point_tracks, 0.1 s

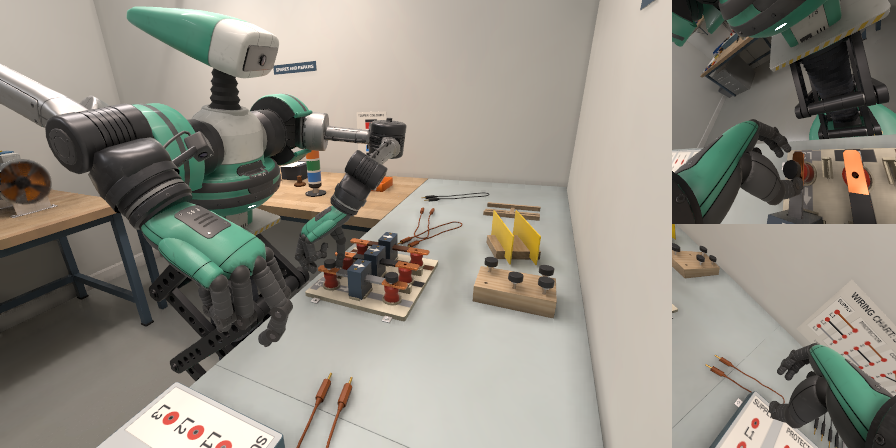R -94 103 371, 7 93 36, 94 6 -33, 40, tips 15 19 124, 24 74 125, 6 74 126, -10 41 66, -22 39 60. L -25 85 759, 12 93 36, 99 -12 -2, 40, tips 20 -16 125, 24 -71 126, 7 -71 125, -10 -40 66, -22 -39 59. Base. Camera 1216, -6 -93 -36
0: (224.1, 214.1, 0.328)
1: (220.9, 318.2, 0.381)
2: (270.2, 326.9, 0.361)
3: (0.015, 0.019, 0.124)
4: (0.024, 0.074, 0.125)
5: (0.006, 0.074, 0.126)
6: (-0.010, 0.041, 0.066)
7: (-0.022, 0.039, 0.060)
10: (315.7, 210.2, 0.717)
11: (337.3, 261.6, 0.759)
12: (309.4, 264.7, 0.760)
13: (0.020, -0.016, 0.125)
14: (0.024, -0.071, 0.126)
15: (0.007, -0.071, 0.125)
16: (-0.010, -0.040, 0.066)
17: (-0.022, -0.039, 0.059)
base: (0.000, 0.000, 0.000)

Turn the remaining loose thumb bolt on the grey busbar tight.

0: (223.2, 214.7, 0.327)
1: (220.1, 318.8, 0.381)
2: (269.7, 327.5, 0.361)
3: (0.015, 0.020, 0.124)
7: (-0.021, 0.039, 0.060)
10: (309.2, 211.8, 0.708)
11: (331.1, 263.8, 0.750)
12: (303.2, 266.9, 0.752)
13: (0.013, -0.018, 0.125)
17: (-0.021, -0.039, 0.059)
